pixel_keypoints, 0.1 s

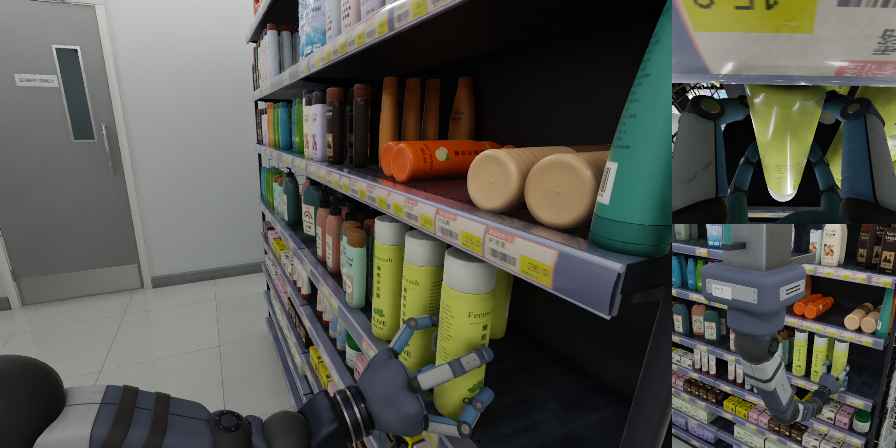R 171 182 463, 92 -29 27, -38 -83 41, 78, tips 0 -46 146, 46 2 147, 3 48 146, -48 -3 146. Base. Camera 1252, -1 -96 -28

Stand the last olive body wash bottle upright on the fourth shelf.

R548762507643754514610662500t499508499i488497498m489480495r519511496 B500500500
